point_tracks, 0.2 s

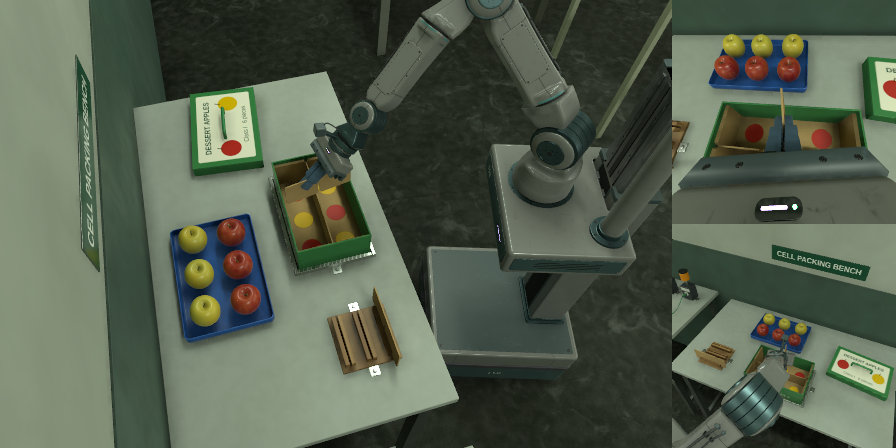R -73 -99 1329, -65 64 41, -42 -76 50, 2. Base. Camera 1205, 0 -55 -83
0: (337.3, 148.3, 1.280)
1: (306.9, 185.8, 1.324)
2: (303.3, 179.2, 1.335)
base: (0.000, 0.000, 0.000)

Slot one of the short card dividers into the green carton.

0: (334.3, 141.9, 1.292)
1: (302.3, 176.0, 1.342)
2: (300.0, 169.9, 1.352)
